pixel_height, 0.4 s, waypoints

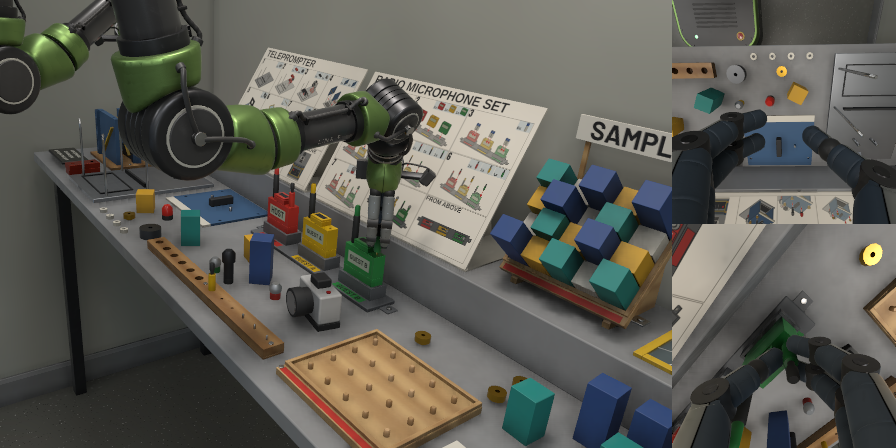R 103 381 946, 2 100 -5, -8 -5 -100, 1, tips 0 -8 146, 12 11 146, -12 8 147. L -404 228 1258, 0 100 -1, -52 0 86, 31, tips 0 25 145, 12 -23 147, -12 -24 146. Base. Camera 501, 3 36 93, 100 -8 0

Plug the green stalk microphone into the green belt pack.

R377236119499500500509t500495500i500505500m500505500 L134094272500500500499t500499500i500500500m500501500 B501500500
